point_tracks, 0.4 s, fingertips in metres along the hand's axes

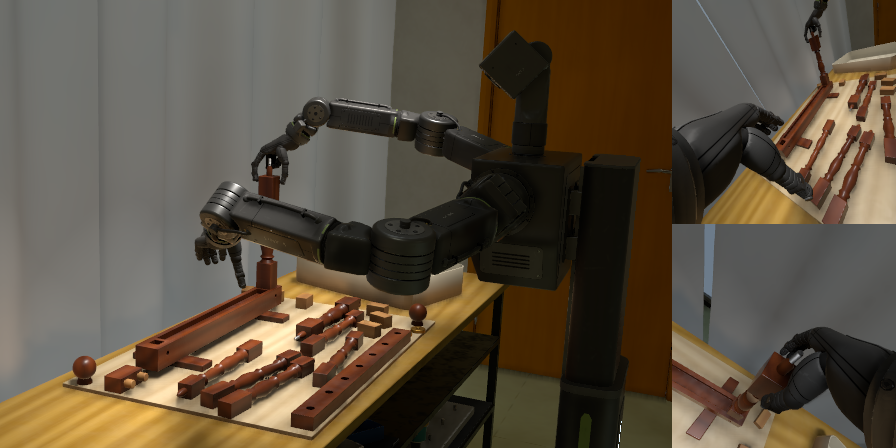R -163 -112 2204, -14 99 3, -92 -14 36, 59, tips 13 3 104, 20 75 105, 5 75 105, -9 34 51, -19 33 48. L -186 80 1575, 11 84 53, 49 42 -77, 81, tips 13 10 103, 18 -89 104, 3 -90 105, -11 -90 102, -24 -88 86. Base. Camera 658, 4 -98 -19
0: (275.0, 129.0, 2.201)
1: (283.0, 179.4, 2.190)
2: (254.2, 175.7, 2.218)
3 thumb: (0.013, 0.003, 0.104)
4 index: (0.020, 0.075, 0.105)
5 middle: (0.005, 0.075, 0.105)
6 ring: (-0.009, 0.034, 0.051)
7 little: (-0.019, 0.033, 0.048)
10: (217.0, 210.8, 1.511)
11: (241.0, 282.1, 1.537)
12: (218.3, 255.6, 1.614)
13 thumb: (0.013, 0.010, 0.103)
14 index: (0.018, -0.089, 0.104)
15 middle: (0.003, -0.090, 0.105)
16 ring: (-0.011, -0.090, 0.102)
17 little: (-0.024, -0.088, 0.086)
base: (0.000, 0.000, 0.000)

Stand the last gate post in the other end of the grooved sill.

0: (284.7, 102.1, 2.180)
1: (286.4, 153.8, 2.175)
2: (258.1, 146.2, 2.201)
3 thumb: (0.013, 0.004, 0.104)
5 middle: (0.005, 0.075, 0.106)
6 ring: (-0.009, 0.034, 0.054)
7 little: (-0.018, 0.033, 0.049)
10: (217.4, 210.6, 1.511)
11: (241.4, 282.0, 1.536)
12: (218.7, 255.5, 1.613)
